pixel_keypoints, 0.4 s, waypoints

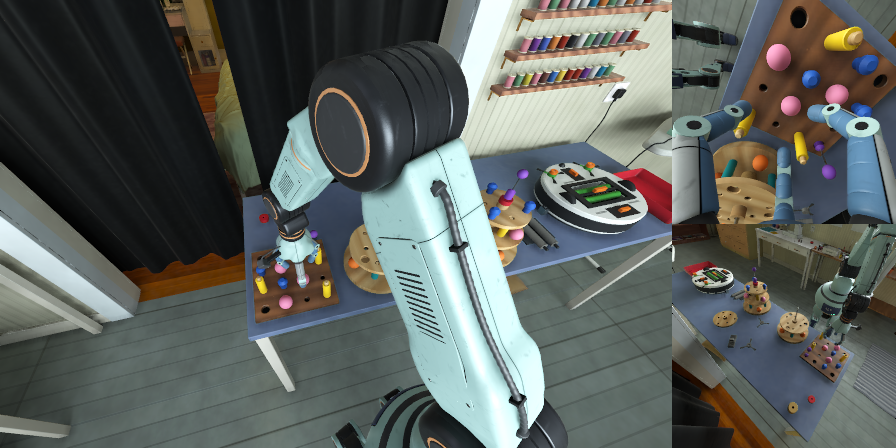R -99 118 733, 0 66 75, -26 -72 64, 68, tips 0 -48 147, 33 19 147, -34 20 147. Base. Camera 745, 0 -67 -74

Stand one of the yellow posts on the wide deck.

R420532503430585516428557492t500520500i490493500m511493500 B500500500
